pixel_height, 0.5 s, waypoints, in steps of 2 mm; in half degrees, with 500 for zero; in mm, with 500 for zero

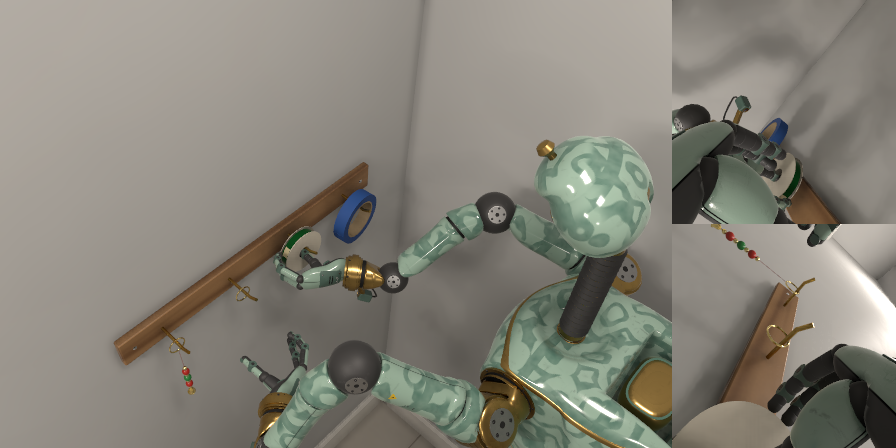R -91 982 786, -75 8 66, -66 -24 -72, 40, tips 13 -2 105, 17 51 104, 1 51 103. L -112 1036 625, -57 4 82, -82 -17 -55, 79, tips 12 7 104, 18 -86 105, 3 -86 106. Camera 2167, 0 75 66, 100 0 0

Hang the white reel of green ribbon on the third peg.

R307273591500500500504t496497499i500500500m500500501 L270349566500500500501t500500500i500500500m500500500
